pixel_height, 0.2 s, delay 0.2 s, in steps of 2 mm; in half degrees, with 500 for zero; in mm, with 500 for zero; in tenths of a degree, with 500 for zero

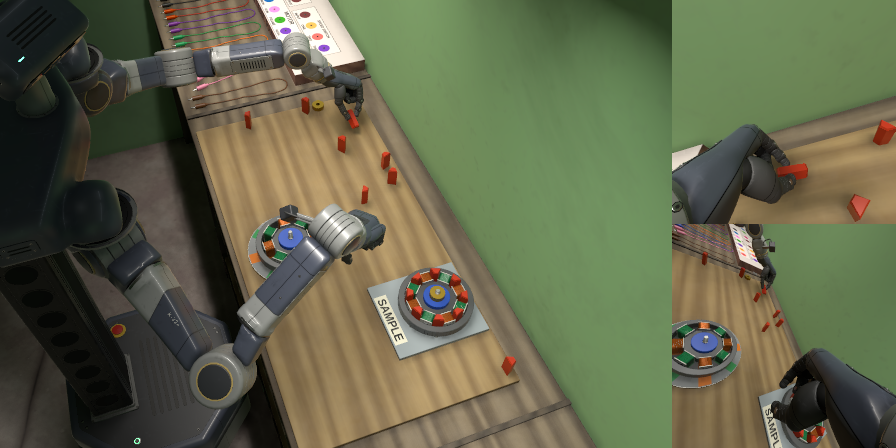R 37 1012 726, 0 100 0, 42 0 91, 10, tips 15 29 124, 15 65 125, 7 43 74, -10 40 66, -21 39 59. L 47 1151 1274, 16 95 -27, -86 0 -51, 3, tips 15 -34 124, 16 -59 126, 7 -44 66, -10 -41 58, -21 -40 53. Base. Camera 2011, 0 79 62, 100 0 0

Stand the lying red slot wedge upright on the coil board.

R351251499t499500500i500500500m499500500r500500500l500500500 L346111432542500525497t502487496i502512496m500499497r499499498l500499499 B500500500
